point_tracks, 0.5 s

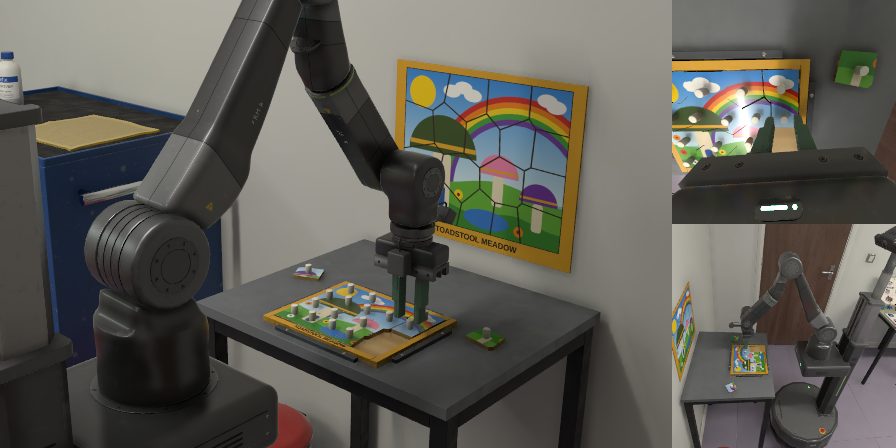R 118 141 1491, -1 95 32, 79 21 -58, 27. Base. Camera 1454, 1 -95 -32
0: (411.1, 240.8, 1.452)
1: (396.3, 307.5, 1.505)
2: (420.9, 315.2, 1.477)
base: (0.000, 0.000, 0.000)

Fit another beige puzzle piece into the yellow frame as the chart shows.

0: (379.2, 216.0, 1.515)
1: (364.4, 282.0, 1.563)
2: (390.7, 286.7, 1.545)
